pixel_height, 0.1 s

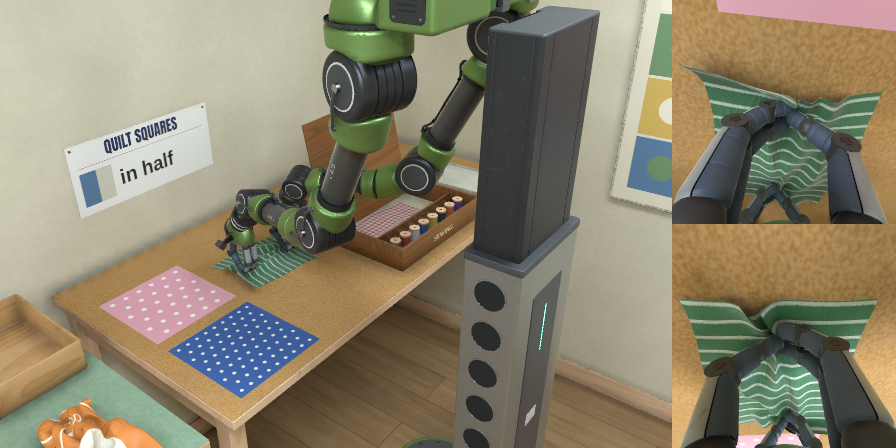R -178 951 1630, 0 100 0, 76 -1 -65, 0, tips 0 -10 141, 12 1 143, -12 1 144. L -284 949 1512, 0 100 0, -76 0 65, 0, tips 0 11 143, 12 1 143, -12 0 145. Base. Camera 965, -2 48 88, 100 4 0

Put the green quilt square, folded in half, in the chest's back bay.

R286246014500500500500t500520489i500483491m500484490 L244269014499500499500t500474485i500517490m500521488 B500500500
